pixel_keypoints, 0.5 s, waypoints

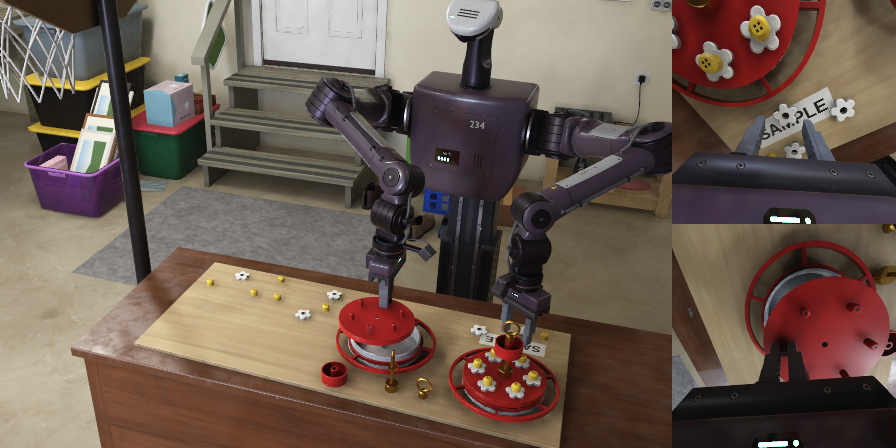R 108 165 1532, -2 89 46, -40 42 -82, 9. L 388 234 1513, -1 89 46, -59 -38 71, 48. Base. Camera 954, 1 -89 -46

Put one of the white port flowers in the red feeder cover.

R559549506558617504555624508 L685590500 B500500500
